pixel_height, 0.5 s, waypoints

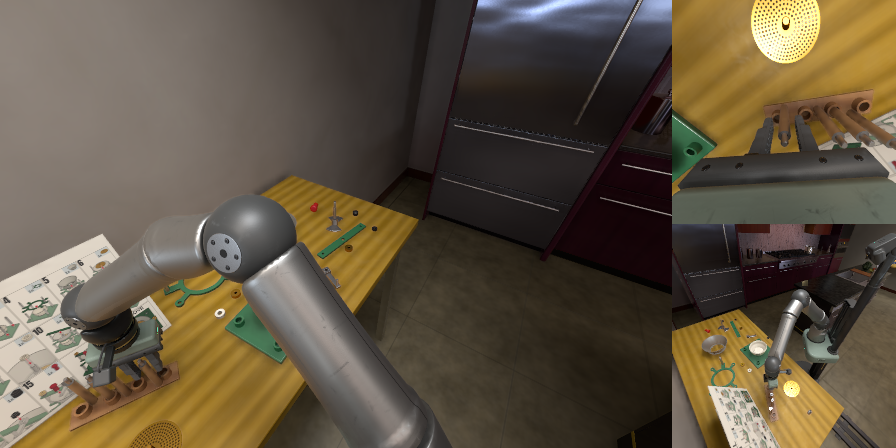R -403 626 290, 0 100 0, -90 0 -44, 31. Base. Camera 703, 0 62 78, 100 0 0

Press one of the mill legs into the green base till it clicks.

R146367078500500500469 B500500500
